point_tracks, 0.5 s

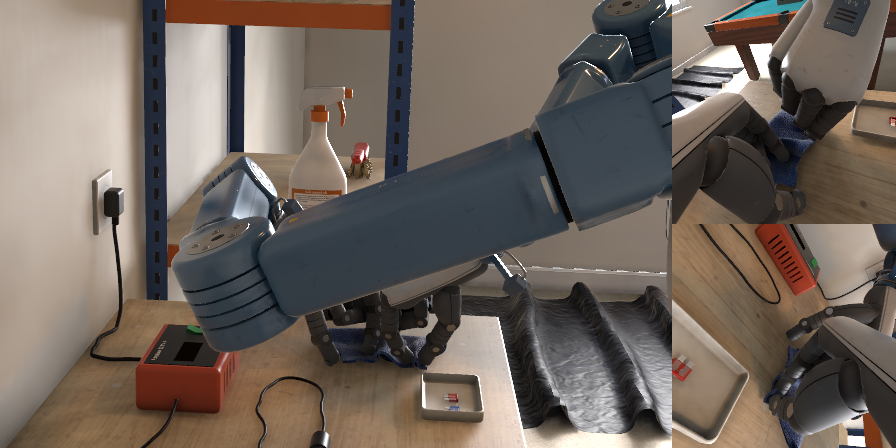R 116 185 1605, 1 82 57, -100 -5 8, 0, tips 22 56 175, 23 80 176, 10 64 89, -14 61 79, -31 59 72. L 22 177 1622, 19 98 -4, -79 13 -60, 28, tips 21 -30 176, 21 -98 178, 9 -62 105, -14 -57 94, -30 -55 84. Camera 589, 3 -97 -24
0: (418.9, 286.3, 1.536)
1: (422.7, 352.6, 1.604)
2: (408.7, 351.8, 1.606)
3: (0.022, 0.056, 0.175)
4: (0.023, 0.080, 0.176)
5: (0.010, 0.064, 0.089)
6: (-0.014, 0.061, 0.079)
7: (-0.031, 0.059, 0.072)
10: (334.4, 264.0, 1.627)
11: (337.2, 348.6, 1.608)
12: (363.2, 342.1, 1.637)
13: (0.021, -0.030, 0.176)
14: (0.021, -0.098, 0.178)
15: (0.009, -0.062, 0.105)
16: (-0.014, -0.057, 0.094)
17: (-0.030, -0.055, 0.084)

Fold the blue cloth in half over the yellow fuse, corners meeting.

0: (418.5, 288.4, 1.538)
1: (422.5, 354.6, 1.606)
2: (408.5, 353.8, 1.607)
3: (0.023, 0.067, 0.172)
4: (0.024, 0.071, 0.173)
5: (0.010, 0.065, 0.089)
6: (-0.015, 0.061, 0.080)
10: (331.6, 267.6, 1.625)
11: (333.7, 352.6, 1.605)
12: (361.1, 345.7, 1.635)
13: (0.020, -0.032, 0.177)
14: (0.020, -0.105, 0.179)
15: (0.008, -0.062, 0.105)
16: (-0.014, -0.057, 0.093)
17: (-0.030, -0.055, 0.085)
